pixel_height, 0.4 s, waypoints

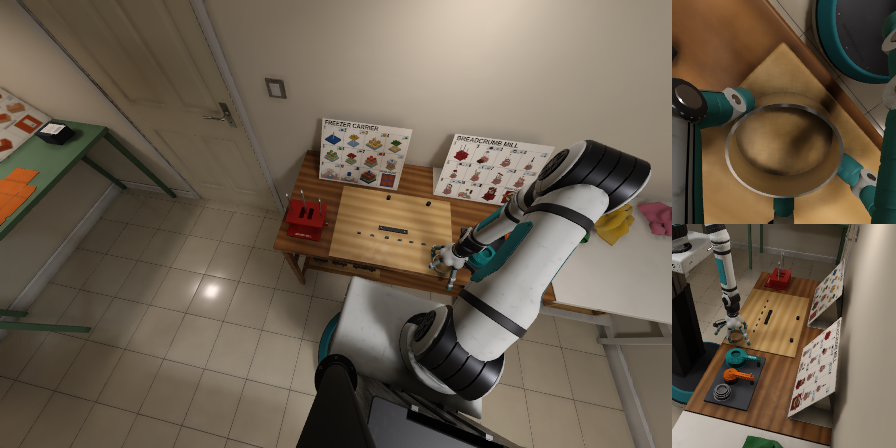R 460 935 303, 0 100 0, -95 0 31, 80, tips 0 -48 146, 99 -32 140, 29 39 146, -28 39 146, -98 -32 140. Base. Camera 963, 0 88 47, 100 0 0

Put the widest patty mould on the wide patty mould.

R446260061500500500485t500504499i500500500m498497500r503497500l500500500 B500500500
